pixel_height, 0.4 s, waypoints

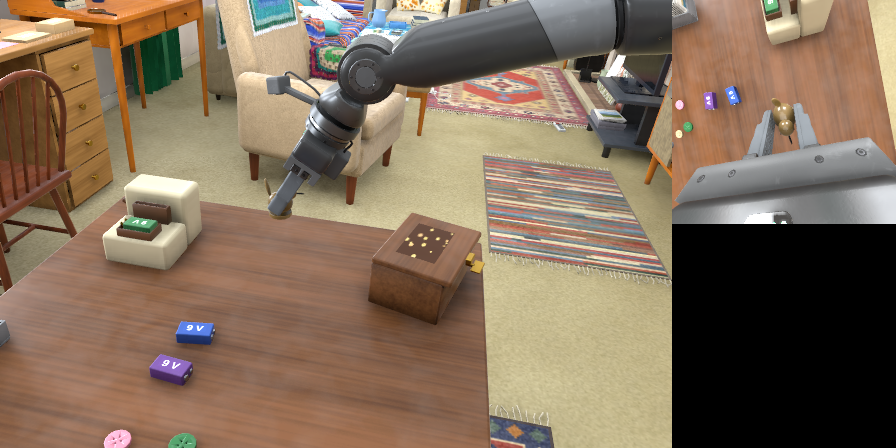R -58 359 690, -49 87 8, 17 0 98, 29. Camera 511, 3 50 87, 100 -5 0

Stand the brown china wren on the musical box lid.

R389200151499539500495
